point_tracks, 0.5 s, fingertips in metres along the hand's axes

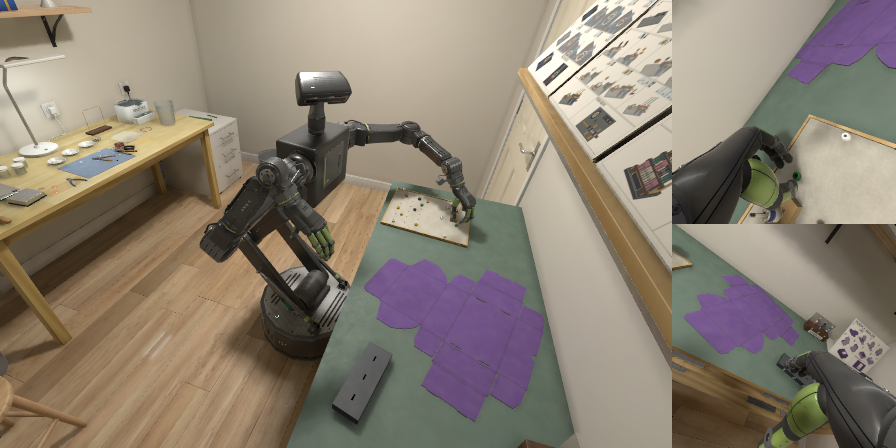R -67 55 894, -6 80 60, 89 31 -32, 96, tips 15 -12 123, 21 106 124, 4 106 125, -13 107 122, -28 104 102. L 519 -24 1387, -6 80 60, -68 -48 56, 23, tips 15 -28 125, 24 -66 125, 6 -66 125, -10 -40 66, -22 -39 60. Base. Camera 835, 6 -80 -60
0: (311.2, 206.8, 0.822)
1: (292.2, 236.2, 0.913)
2: (329.2, 250.4, 0.875)
3 thumb: (0.015, -0.012, 0.123)
4 index: (0.021, 0.106, 0.124)
5 middle: (0.004, 0.106, 0.125)
6 ring: (-0.013, 0.107, 0.122)
7 little: (-0.028, 0.104, 0.102)
10: (466.2, 193.3, 1.315)
11: (453.3, 215.1, 1.399)
12: (462.2, 219.8, 1.375)
13 thumb: (0.015, -0.028, 0.125)
14 index: (0.024, -0.066, 0.125)
15 middle: (0.006, -0.066, 0.125)
16 ring: (-0.010, -0.040, 0.066)
17 little: (-0.022, -0.039, 0.060)
base: (0.000, 0.000, 0.000)

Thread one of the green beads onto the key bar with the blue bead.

0: (311.2, 206.8, 0.822)
1: (292.3, 236.2, 0.913)
2: (329.2, 250.4, 0.875)
10: (464.3, 199.7, 1.332)
11: (451.7, 220.9, 1.417)
12: (460.4, 225.6, 1.393)
14 index: (0.024, -0.065, 0.125)
16 ring: (-0.010, -0.041, 0.066)
17 little: (-0.021, -0.039, 0.060)
